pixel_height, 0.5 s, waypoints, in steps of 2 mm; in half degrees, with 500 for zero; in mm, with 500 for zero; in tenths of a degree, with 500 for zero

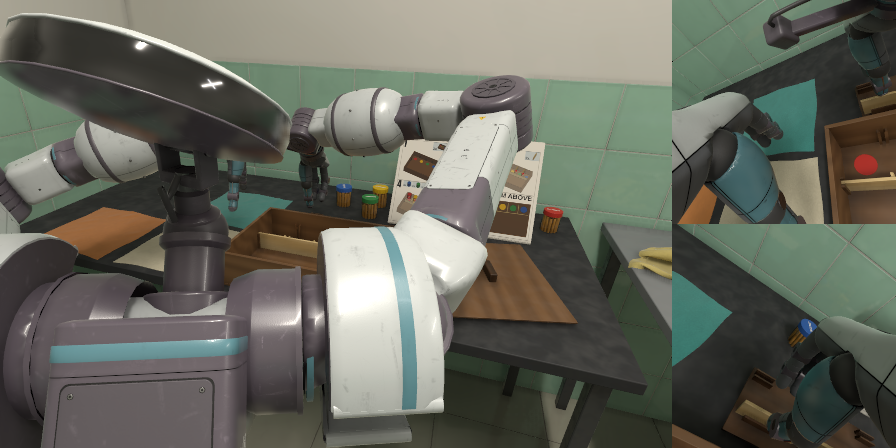R -54 445 1106, 0 100 1, 31 -1 95, 33, tips 21 31 153, 30 84 155, 6 85 155. L -244 387 977, 0 100 0, 9 0 -100, 119, tips 22 14 152, 30 -130 154, 6 -130 154. Base. Camera 1334, 1 43 90, 100 -3 0

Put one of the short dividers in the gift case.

R312206431500500500492t500503500i500498500m500498500 L235193473
